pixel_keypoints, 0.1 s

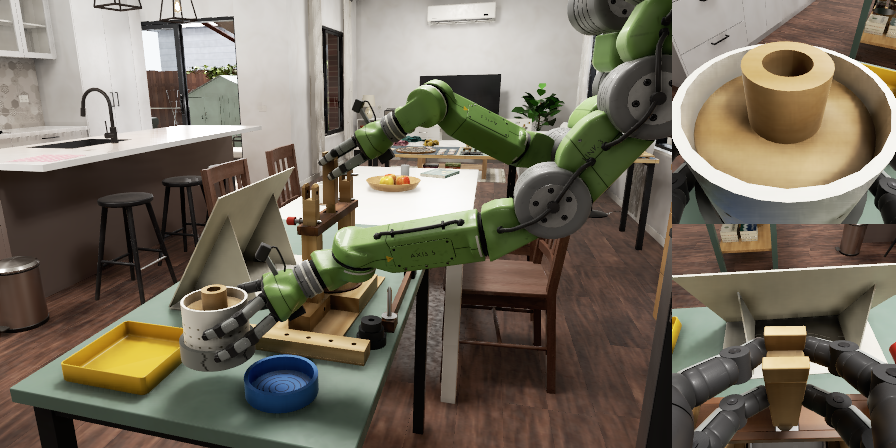R -10 -125 1090, -78 45 43, 35 -26 90, 17, tips 18 -16 146, 18 18 146, -18 17 146, -18 -16 146. L -190 167 812, -88 47 -4, -17 -24 96, 96, tips 18 56 147, 18 -56 147, -18 -65 147, -18 62 147. Base. Camera 479, -2 -96 -26

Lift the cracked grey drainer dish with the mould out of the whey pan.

R539371500492415506496413494t500525487i500463478m500464480r500535480 L431626489367658479363704495t500474499i500544495m500545500r500453497 B500500500
